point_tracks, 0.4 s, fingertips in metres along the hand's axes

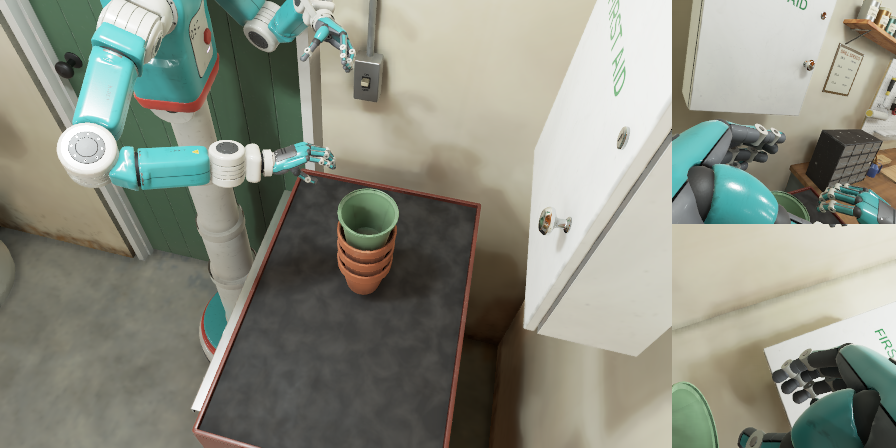R -26 -93 921, 71 46 54, 66 -69 -29, 34, tips 10 9 82, 14 53 83, 3 53 83, -8 53 80, -19 55 72. L -20 -282 907, -33 89 -31, -91 -22 34, 63, tips 10 8 81, 14 -69 82, 3 -70 83, -8 -70 80, -19 -69 68. Camera 1015, 0 -60 -80
0: (266.6, 131.7, 0.857)
1: (310.1, 180.7, 0.929)
2: (330.4, 158.6, 0.913)
3 thumb: (0.010, 0.009, 0.082)
4 index: (0.014, 0.053, 0.083)
5 middle: (0.003, 0.053, 0.083)
6 ring: (-0.008, 0.053, 0.080)
7 little: (-0.019, 0.055, 0.072)
10: (346.0, 5.3, 0.944)
11: (301.7, 56.1, 0.921)
12: (345.9, 61.4, 0.892)
13 thumb: (0.010, 0.008, 0.081)
14 index: (0.014, -0.069, 0.082)
15 middle: (0.003, -0.070, 0.083)
16 ring: (-0.008, -0.070, 0.080)
17 little: (-0.019, -0.069, 0.068)

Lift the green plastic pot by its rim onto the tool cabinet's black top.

0: (278.0, 131.6, 0.861)
1: (317.8, 178.3, 0.941)
2: (339.9, 164.7, 0.911)
10: (346.0, 5.4, 0.944)
11: (301.7, 56.2, 0.921)
12: (345.9, 61.5, 0.892)
